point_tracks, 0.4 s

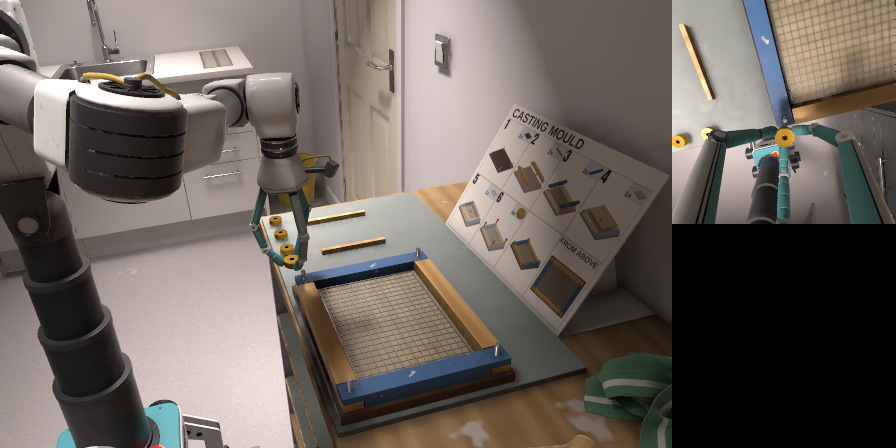R -79 63 992, 5 88 47, -48 44 -76, 23, tips 0 -17 199, 16 9 200, -15 9 199. Base. Camera 1459, -6 -88 -47
0: (284.1, 197.9, 0.935)
1: (297.0, 252.8, 1.008)
2: (284.0, 264.4, 0.975)
3: (0.000, -0.017, 0.199)
4: (0.016, 0.009, 0.200)
5: (-0.015, 0.009, 0.199)
base: (0.000, 0.000, 0.000)

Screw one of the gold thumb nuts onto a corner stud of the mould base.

0: (284.4, 198.6, 0.931)
1: (294.2, 255.5, 0.999)
2: (287.2, 263.5, 0.976)
3: (0.000, -0.005, 0.195)
4: (-0.003, -0.002, 0.192)
5: (0.003, 0.001, 0.192)
